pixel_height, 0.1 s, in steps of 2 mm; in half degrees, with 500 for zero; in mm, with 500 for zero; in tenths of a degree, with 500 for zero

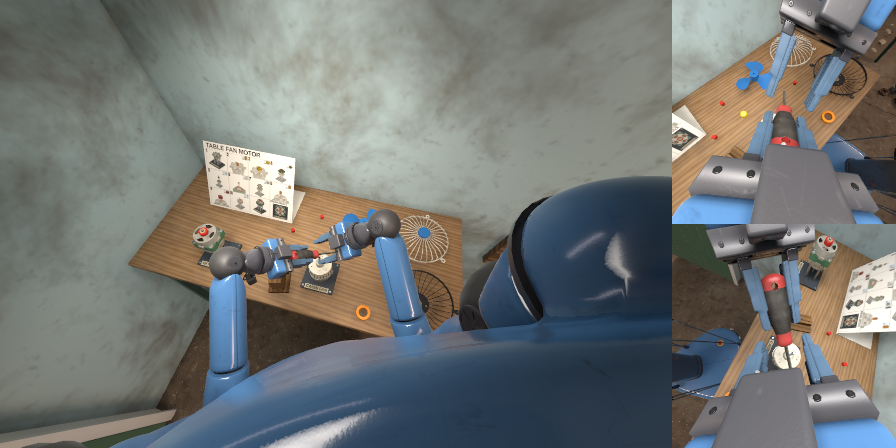R -41 642 314, -69 72 5, -25 -30 92, 50. L -90 644 302, 67 64 38, 37 16 -91, 31. Base. Camera 1752, 0 84 54, 100 0 0

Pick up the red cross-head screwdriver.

R326248563500500500500 L302254554494495499469 B500500500
